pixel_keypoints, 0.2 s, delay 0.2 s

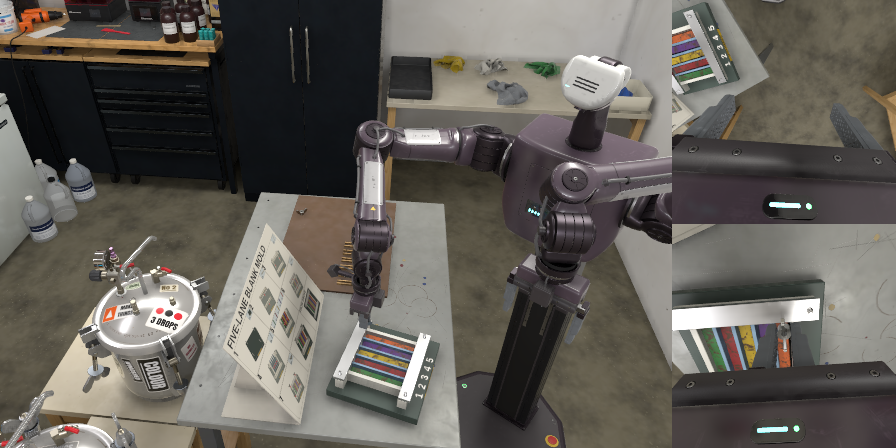R 74 249 1386, 1 78 63, 35 -59 73, 14. L 374 176 993, 1 78 62, 76 40 -51, 110. Base. Camera 1162, -1 -78 -62

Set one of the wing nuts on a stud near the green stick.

R557653421553708428555698422 L715571500734668500668616500 B500500500
